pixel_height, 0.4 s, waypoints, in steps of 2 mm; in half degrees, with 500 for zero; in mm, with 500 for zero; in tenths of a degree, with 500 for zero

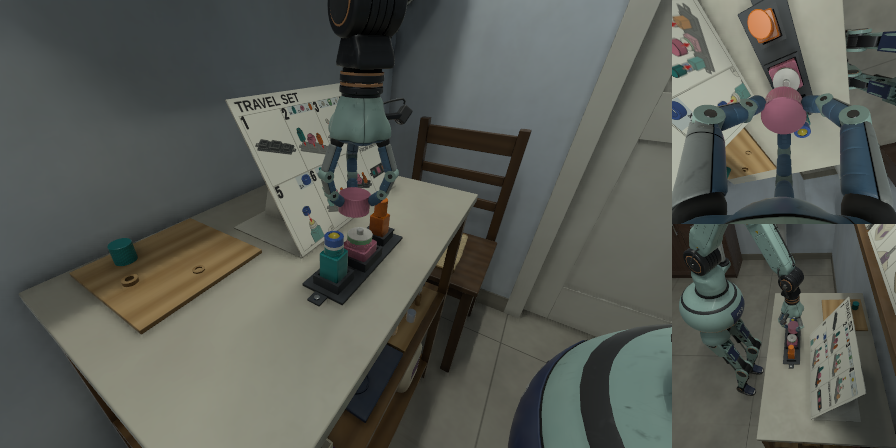R 33 206 452, -1 100 0, 8 0 -100, 46, tips 0 -31 146, 27 15 146, -26 15 146. Base. Camera 1144, 1 50 86, 100 -1 0

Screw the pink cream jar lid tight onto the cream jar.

R361208453500487499485t500514495i482490493m517488493
